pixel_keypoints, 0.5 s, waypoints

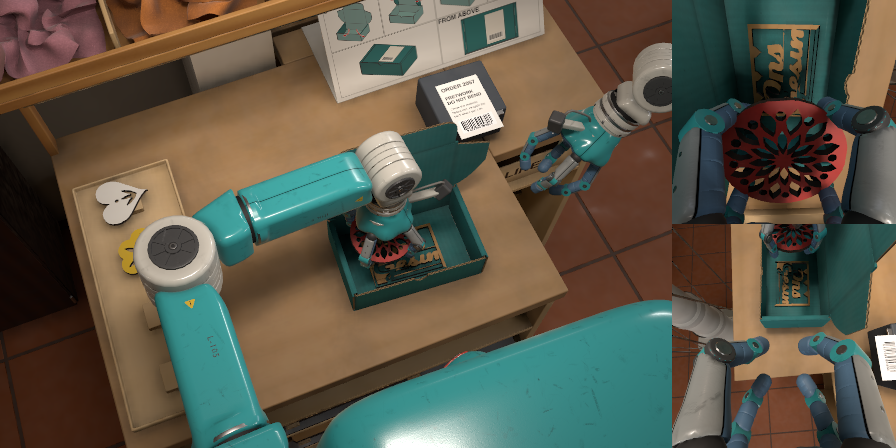R 296 -70 1119, -52 53 67, 37 -56 74, 40, tips 0 -27 124, 26 0 123, 0 27 123, -26 0 123. L 69 22 1184, 1 45 90, 88 42 -22, 72, tips 0 47 123, 38 0 122, 0 -38 122, -38 0 122. Base. Camera 1168, -2 -45 -89

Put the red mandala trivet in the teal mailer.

R766350500700444498707410501t500500500i501500500m500500500r500500500 L573476548590543545547513542t500486498i482500496m500517497r518500496 B500500500
